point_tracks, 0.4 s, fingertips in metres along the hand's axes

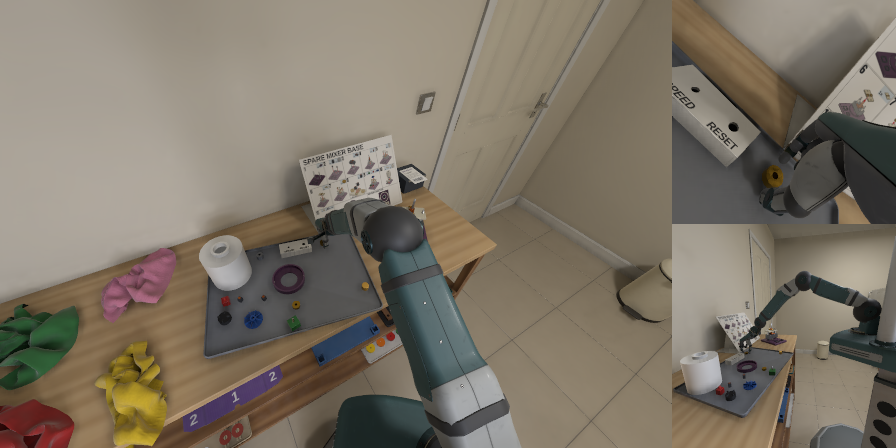R -50 63 996, -1 69 72, -33 -69 65, 23, tips 15 20 124, 15 73 125, 6 44 74. Base. Camera 780, 0 -70 -71
0: (321.1, 217.4, 0.909)
1: (323.7, 243.6, 0.982)
2: (320.5, 235.4, 1.010)
3 thumb: (0.015, 0.020, 0.124)
4 index: (0.015, 0.073, 0.125)
5 middle: (0.006, 0.044, 0.074)
base: (0.000, 0.000, 0.000)

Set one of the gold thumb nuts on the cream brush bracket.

0: (321.1, 218.4, 0.913)
1: (323.7, 244.3, 0.986)
2: (320.5, 236.2, 1.014)
